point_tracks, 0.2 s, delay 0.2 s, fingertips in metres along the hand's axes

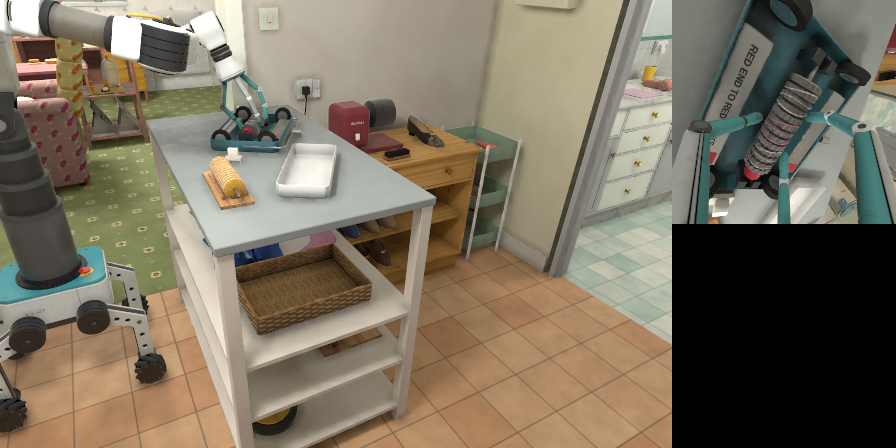R -249 -316 1421, 39 82 42, 92 -31 -24, 75, tips 0 -44 200, 38 22 200, -38 22 199. Base. Camera 1245, 2 -87 -49
0: (236.4, 84.6, 1.371)
1: (241.6, 126.7, 1.433)
2: (268.3, 115.7, 1.410)
3 thumb: (0.000, -0.044, 0.200)
4 index: (0.038, 0.022, 0.200)
5 middle: (-0.038, 0.022, 0.199)
base: (0.000, 0.000, 0.000)

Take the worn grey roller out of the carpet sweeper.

0: (236.4, 84.8, 1.371)
1: (244.1, 125.9, 1.431)
2: (265.8, 116.9, 1.412)
3 thumb: (0.000, -0.033, 0.200)
4 index: (0.029, 0.017, 0.200)
5 middle: (-0.029, 0.017, 0.199)
